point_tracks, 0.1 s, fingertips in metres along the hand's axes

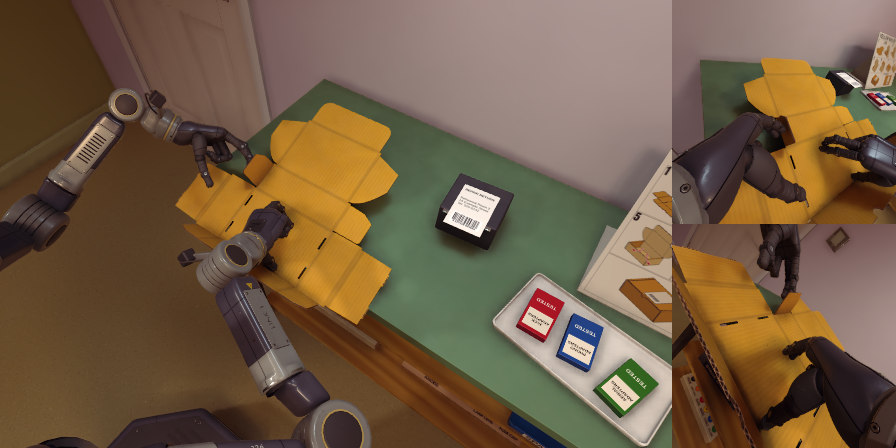R -127 33 930, 28 34 90, 7 -94 33, 96, tips 14 -10 124, 24 103 125, 7 103 125, -10 40 66, -21 39 60. L -230 -114 957, 48 87 13, -74 47 -49, 89, tips 15 5 124, 23 -99 125, 6 -98 125, -10 -40 66, -21 -39 60. Base. Camera 1598, -3 -60 -80
0: (249.0, 218.8, 0.822)
1: (271.6, 265.2, 0.911)
2: (277.7, 212.8, 0.949)
3 thumb: (0.014, -0.010, 0.124)
4 index: (0.024, 0.103, 0.125)
5 middle: (0.007, 0.103, 0.125)
6 ring: (-0.010, 0.040, 0.066)
7 little: (-0.021, 0.039, 0.060)
10: (200.5, 120.6, 0.942)
11: (206.9, 181.0, 0.931)
12: (249.8, 160.2, 0.983)
13 thumb: (0.015, 0.005, 0.124)
14 index: (0.023, -0.099, 0.125)
15 middle: (0.006, -0.098, 0.125)
16 ring: (-0.010, -0.040, 0.066)
17 little: (-0.021, -0.039, 0.060)
base: (0.000, 0.000, 0.000)

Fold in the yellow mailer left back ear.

0: (251.5, 220.6, 0.829)
1: (273.4, 266.1, 0.918)
2: (279.7, 215.1, 0.956)
3 thumb: (0.018, -0.005, 0.126)
4 index: (0.024, 0.102, 0.125)
5 middle: (0.006, 0.105, 0.125)
6 ring: (-0.010, 0.040, 0.067)
7 little: (-0.021, 0.039, 0.059)
10: (211.3, 126.4, 0.917)
11: (219.6, 189.1, 0.916)
12: (260.5, 166.1, 0.971)
14 index: (0.025, -0.099, 0.126)
16 ring: (-0.009, -0.040, 0.066)
